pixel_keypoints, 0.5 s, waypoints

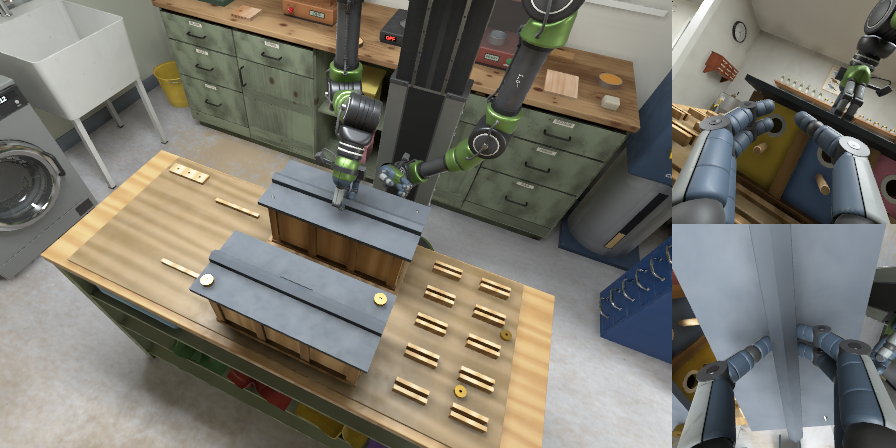R 22 -60 962, -3 60 80, 42 -72 55, 22, tips 0 -19 144, 12 19 146, -12 20 145. L 178 -110 1091, -1 39 -92, -87 -45 -18, 22, tips 0 20 145, 12 -19 147, -12 -19 147. Base. Camera 936, 4 -62 -78

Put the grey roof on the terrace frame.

R510417505505471509510461500t500520492i500482493m500482493 L555426495553437494567449497t500504500i500496500m500496500
